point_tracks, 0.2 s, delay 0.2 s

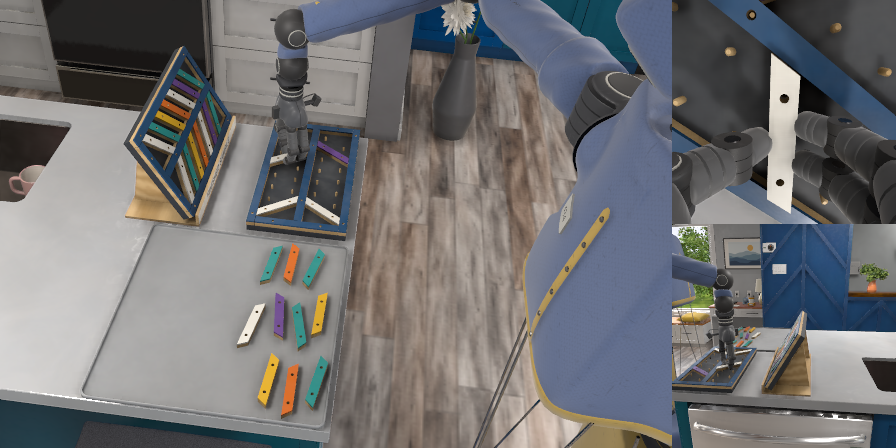R -123 -188 1939, -7 74 67, 47 61 -63, 14, tips 0 -20 177, 15 16 178, -15 17 178. Base. Camera 2149, 6 -74 -67
0: (289.6, 113.6, 1.859)
1: (285.6, 148.3, 1.950)
2: (291.2, 155.4, 1.928)
3: (0.000, -0.020, 0.177)
4: (0.015, 0.016, 0.178)
5: (-0.015, 0.017, 0.178)
base: (0.000, 0.000, 0.000)

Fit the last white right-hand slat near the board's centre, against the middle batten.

0: (289.3, 116.8, 1.865)
1: (286.4, 152.7, 1.952)
2: (289.7, 156.9, 1.939)
3: (0.000, -0.006, 0.171)
4: (0.015, 0.005, 0.174)
5: (-0.015, 0.006, 0.174)
